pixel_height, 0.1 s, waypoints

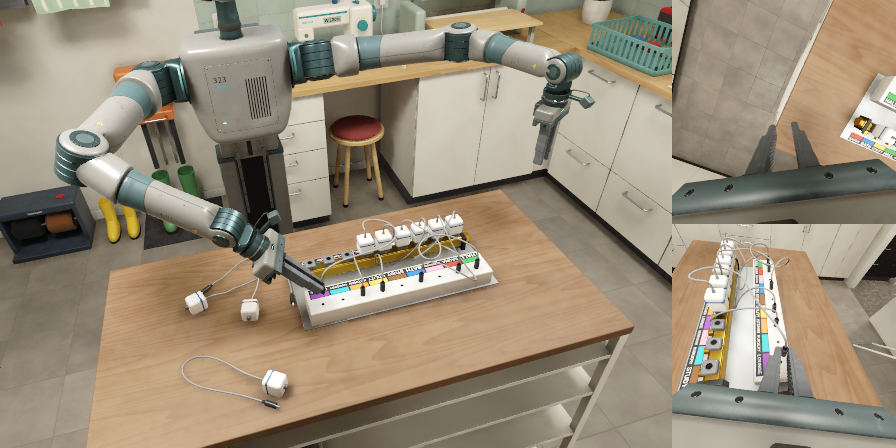R -89 833 825, 71 71 -1, 2 -4 -100, 12. L 550 740 1213, -1 100 0, -67 -1 -74, 28. Base. Camera 949, -3 62 79, 100 5 0

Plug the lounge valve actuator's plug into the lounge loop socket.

R315292091502501500489 L540157209 B500500500
